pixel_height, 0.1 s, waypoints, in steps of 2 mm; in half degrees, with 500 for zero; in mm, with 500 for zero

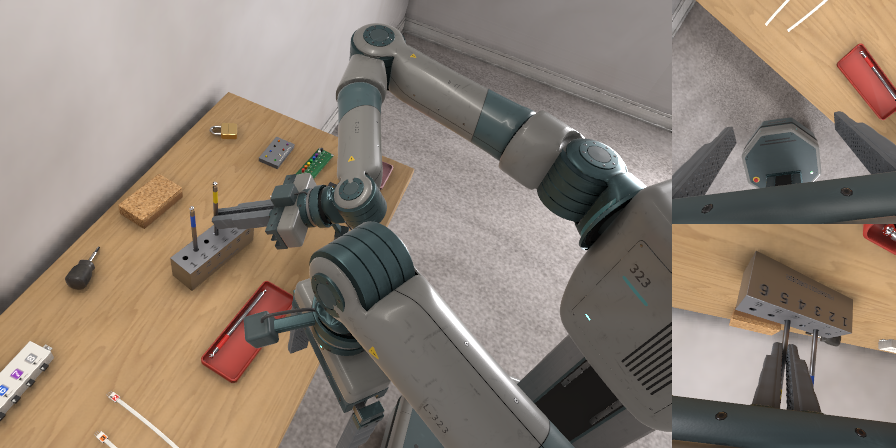R -85 735 602, -85 50 18, -20 1 -98, 7. L 80 622 254, 0 100 0, -44 0 90, 128. Camera 1689, 12 76 64, 99 -16 0

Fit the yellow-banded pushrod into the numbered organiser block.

R222222471500500500493 L320392533500500500500
